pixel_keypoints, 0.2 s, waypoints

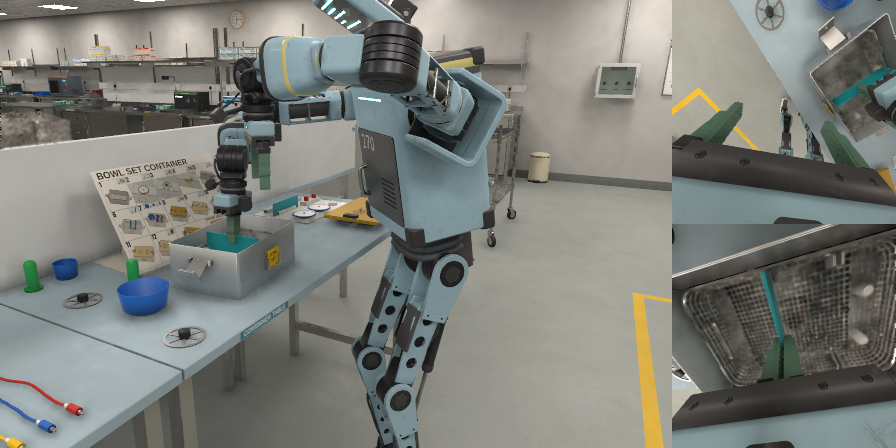R -267 38 1306, -3 98 22, 36 -19 91, 3. L -159 -97 1054, -1 96 28, -29 -27 92, 110. Base. Camera 510, 1 -96 -28

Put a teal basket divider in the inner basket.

R395453491395522500399519494 L422344500 B500500500
